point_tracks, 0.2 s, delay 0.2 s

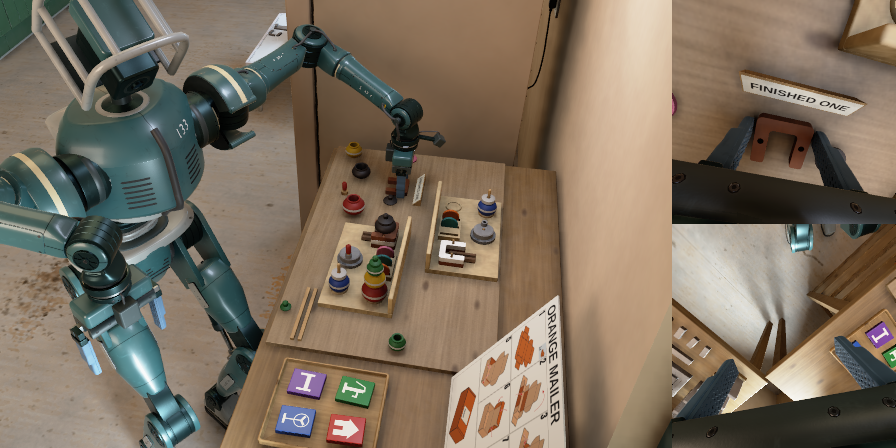R -326 185 1067, 2 76 65, 68 -49 55, 110. L 170 -102 1750, 1 76 65, -19 64 -75, 67. Base. Camera 1088, -2 -76 -65
0: (108.8, 287.9, 0.989)
1: (90.5, 366.5, 1.031)
2: (160.7, 317.9, 1.103)
10: (403.8, 144.3, 1.673)
11: (399.2, 193.6, 1.718)
12: (403.3, 173.5, 1.783)
base: (0.000, 0.000, 0.000)

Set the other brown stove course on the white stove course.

10: (403.8, 144.3, 1.673)
11: (399.6, 192.3, 1.722)
12: (403.1, 174.7, 1.779)
